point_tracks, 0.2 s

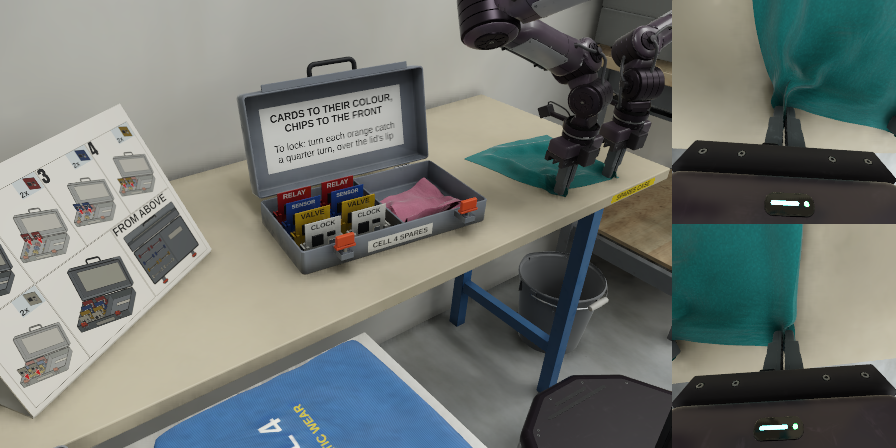R 616 -119 1363, -5 81 59, 86 -27 44, 3. L 483 -78 1295, -4 81 59, 86 -27 44, 3. Base. Camera 638, 0 -85 -53
0: (626.4, 121.6, 1.292)
1: (605.4, 171.1, 1.358)
2: (612.0, 168.7, 1.368)
10: (576.6, 136.7, 1.224)
11: (564.5, 185.3, 1.300)
12: (557.2, 188.0, 1.290)
base: (0.000, 0.000, 0.000)

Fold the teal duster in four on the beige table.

0: (627.6, 121.7, 1.294)
1: (603.7, 172.0, 1.356)
2: (615.8, 167.7, 1.375)
10: (574.5, 137.9, 1.222)
11: (565.9, 185.3, 1.303)
12: (551.7, 190.4, 1.284)
